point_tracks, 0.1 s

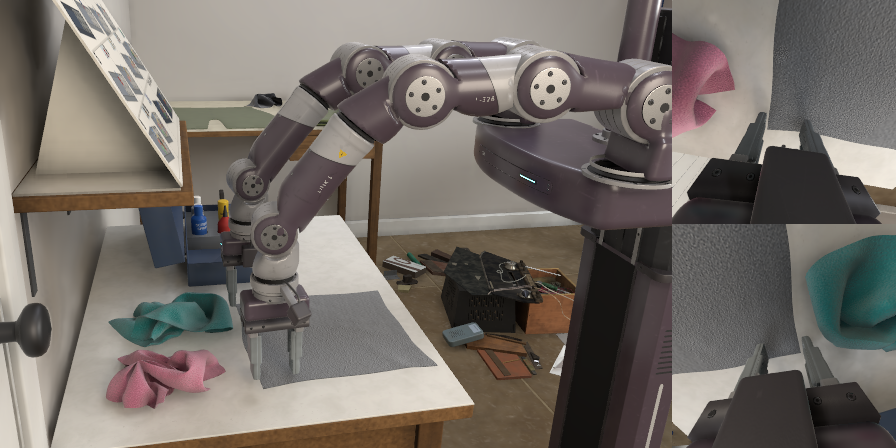R -161 133 1205, -4 94 34, -96 6 -26, 50. L -93 216 995, -3 94 34, 96 -8 28, 49. Base. Camera 574, 3 -94 -35
0: (247.4, 234.7, 1.164)
1: (266.7, 293.7, 1.214)
2: (228.9, 296.8, 1.196)
10: (273.5, 293.6, 0.953)
11: (295.9, 361.5, 1.004)
12: (251.5, 367.7, 0.985)
base: (0.000, 0.000, 0.000)

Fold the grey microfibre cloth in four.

0: (247.7, 239.2, 1.167)
1: (266.7, 297.9, 1.217)
2: (228.9, 301.0, 1.199)
10: (273.7, 299.1, 0.956)
11: (295.9, 366.5, 1.007)
12: (251.6, 372.7, 0.988)
